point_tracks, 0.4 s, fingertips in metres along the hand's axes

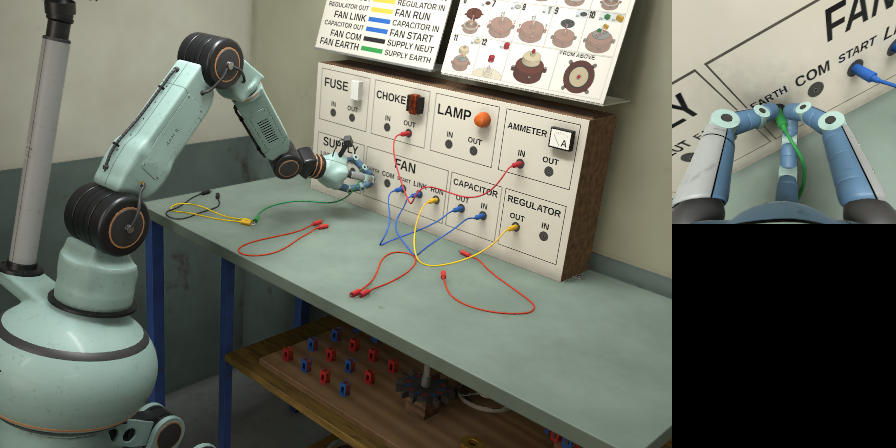R 81 -115 1950, 81 16 56, 7 93 -36, 7, tips 0 -15 145, 9 3 146, -2 10 146. Base. Camera 630, 7 -94 -34
0: (328.5, 168.7, 1.882)
1: (366.5, 173.2, 1.955)
2: (367.4, 182.7, 1.945)
3 thumb: (0.000, -0.015, 0.145)
4 index: (0.009, 0.003, 0.146)
5 middle: (-0.002, 0.010, 0.146)
base: (0.000, 0.000, 0.000)

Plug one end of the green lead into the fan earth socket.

0: (329.1, 168.3, 1.886)
1: (366.6, 169.8, 1.962)
2: (368.1, 185.6, 1.946)
3 thumb: (0.000, -0.022, 0.147)
4 index: (0.017, 0.010, 0.147)
5 middle: (-0.020, 0.011, 0.146)
